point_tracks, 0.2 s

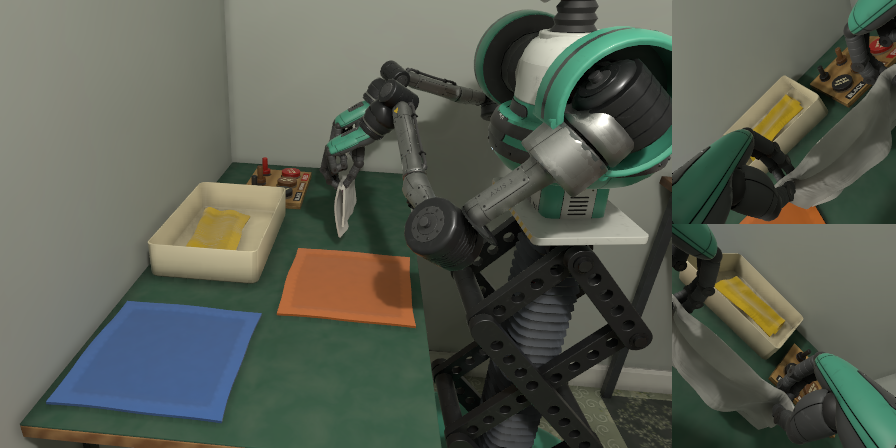R 30 -173 1270, -4 89 44, -100 0 -9, 2, tips 16 41 122, 24 59 125, 7 58 125, -10 43 56, -22 41 51. L 15 -90 1102, -5 90 43, 97 15 -20, 4, tips 16 -40 122, 23 -60 125, 6 -59 125, -10 -43 56, -22 -41 51. Base. Camera 557, 4 -90 -44
0: (349.5, 106.4, 1.217)
1: (351.4, 154.2, 1.271)
2: (342.5, 154.1, 1.269)
3: (0.016, 0.041, 0.122)
4: (0.024, 0.059, 0.125)
5: (0.007, 0.058, 0.125)
6: (-0.010, 0.043, 0.056)
7: (-0.022, 0.041, 0.051)
10: (345.0, 127.3, 1.050)
11: (347.3, 182.2, 1.100)
12: (336.5, 180.7, 1.105)
13: (0.016, -0.040, 0.122)
14: (0.023, -0.060, 0.125)
15: (0.006, -0.059, 0.125)
16: (-0.010, -0.043, 0.056)
17: (-0.022, -0.041, 0.051)
base: (0.000, 0.000, 0.000)

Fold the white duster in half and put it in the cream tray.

0: (344.9, 106.9, 1.206)
1: (346.5, 155.1, 1.260)
2: (338.5, 155.0, 1.258)
3: (0.016, 0.050, 0.118)
4: (0.022, 0.051, 0.122)
5: (0.006, 0.051, 0.121)
6: (-0.011, 0.043, 0.056)
7: (-0.021, 0.041, 0.051)
10: (339.6, 128.2, 1.039)
11: (341.2, 183.5, 1.089)
12: (332.2, 182.3, 1.093)
13: (0.017, -0.051, 0.118)
14: (0.022, -0.052, 0.122)
15: (0.006, -0.053, 0.122)
17: (-0.021, -0.041, 0.051)
